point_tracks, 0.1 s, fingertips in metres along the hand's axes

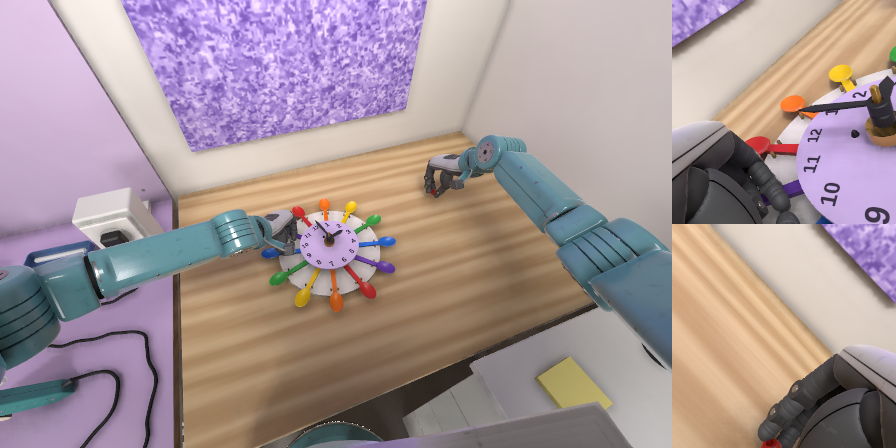R 261 -91 776, -1 61 80, -42 -73 55, 6, tips 14 34 125, 24 54 126, 7 56 125. L -103 47 699, 23 59 77, -12 81 -58, 0, tips 18 -37 106, 19 -57 107, 7 -44 74. Base. Head -9 51. Camera 579, 0 -63 -78
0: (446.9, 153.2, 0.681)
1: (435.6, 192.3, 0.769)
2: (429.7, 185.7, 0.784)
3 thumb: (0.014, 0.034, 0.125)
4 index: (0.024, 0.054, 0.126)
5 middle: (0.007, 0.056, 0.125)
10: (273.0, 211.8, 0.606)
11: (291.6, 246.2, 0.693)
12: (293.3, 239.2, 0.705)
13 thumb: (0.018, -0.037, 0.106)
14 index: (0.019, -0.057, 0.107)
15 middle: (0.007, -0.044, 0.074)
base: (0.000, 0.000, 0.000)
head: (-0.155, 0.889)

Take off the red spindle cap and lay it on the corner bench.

0: (443.9, 162.6, 0.661)
1: (432.1, 200.5, 0.751)
2: (426.7, 195.8, 0.761)
3 thumb: (0.016, 0.047, 0.121)
4 index: (0.022, 0.047, 0.123)
5 middle: (0.006, 0.052, 0.123)
10: (273.1, 212.6, 0.607)
11: (291.6, 246.9, 0.694)
12: (293.3, 239.8, 0.706)
13 thumb: (0.017, -0.036, 0.106)
14 index: (0.018, -0.057, 0.107)
15 middle: (0.006, -0.044, 0.074)
